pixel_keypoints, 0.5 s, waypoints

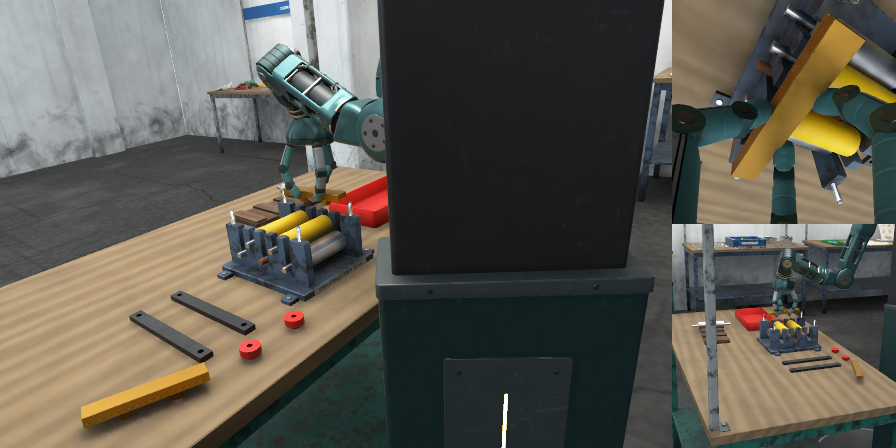R -46 -68 947, 3 96 28, -65 23 -73, 38, tips 0 -19 149, 27 16 153, -27 16 154. Base. Camera 411, -9 -93 -36

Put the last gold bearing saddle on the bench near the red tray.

R476344495487433490472438501t500519488i493496497m505497498 B500500500
